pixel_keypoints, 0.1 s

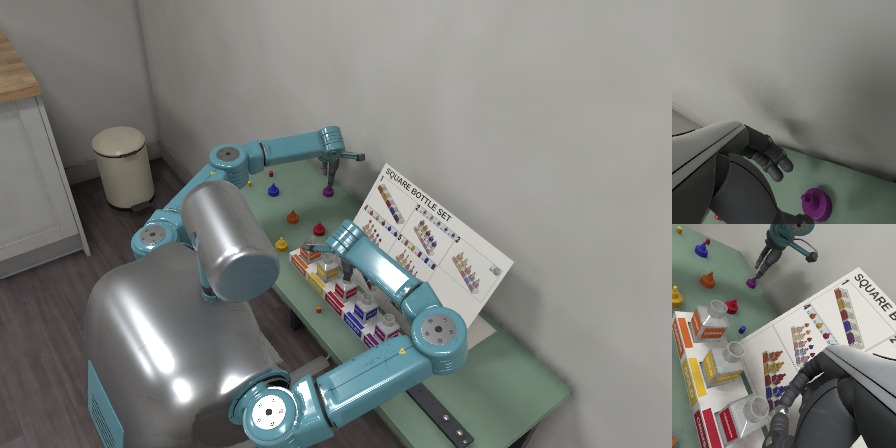R 39 116 1337, -6 75 65, 40 -58 71, 2, tips 18 34 106, 19 58 108, 7 45 65. L -21 -141 1713, -6 75 66, 10 66 -75, 47, tips 15 -16 124, 23 -78 125, 6 -78 125. Base. Camera 1092, 6 -75 -66

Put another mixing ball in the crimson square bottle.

R516519515511576517513570513t500501499i501496498m500500500 L494379500493438502491420498t500500500i500500500m500501500 B500500500
